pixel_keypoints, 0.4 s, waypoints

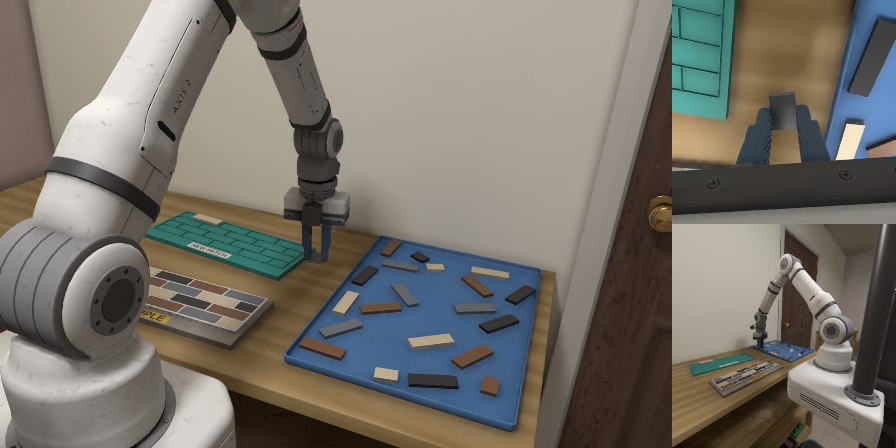R -37 55 1046, -3 91 42, 98 12 -18, 21. Base. Camera 549, 4 -91 -42

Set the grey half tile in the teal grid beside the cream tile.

R424422585420506576429505587 B500500500
